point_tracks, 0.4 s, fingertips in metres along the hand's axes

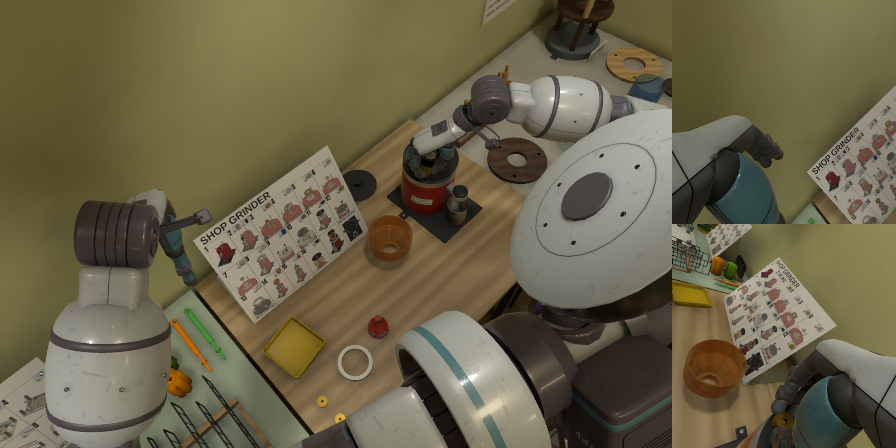R 240 -143 1245, 5 52 85, -100 1 5, 13, tips 21 40 152, 34 73 154, 9 74 154. L -281 36 833, 9 53 84, 45 73 -51, 119, tips 21 14 152, 30 -130 154, 6 -130 154. Base. Camera 1208, -9 -53 -85
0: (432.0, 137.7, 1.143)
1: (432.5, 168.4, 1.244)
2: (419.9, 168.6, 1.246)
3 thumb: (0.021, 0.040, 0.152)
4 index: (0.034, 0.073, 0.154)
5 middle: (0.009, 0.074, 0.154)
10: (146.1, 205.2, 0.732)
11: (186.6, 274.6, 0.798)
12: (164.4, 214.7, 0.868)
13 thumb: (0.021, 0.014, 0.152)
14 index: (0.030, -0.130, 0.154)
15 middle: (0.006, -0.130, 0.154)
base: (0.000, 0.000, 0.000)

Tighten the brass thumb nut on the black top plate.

0: (432.6, 137.6, 1.142)
1: (430.5, 168.9, 1.243)
2: (422.8, 167.8, 1.246)
3 thumb: (0.026, 0.071, 0.140)
4 index: (0.031, 0.056, 0.148)
5 middle: (0.008, 0.055, 0.146)
10: (146.2, 205.2, 0.732)
11: (186.8, 274.6, 0.798)
12: (164.5, 214.7, 0.868)
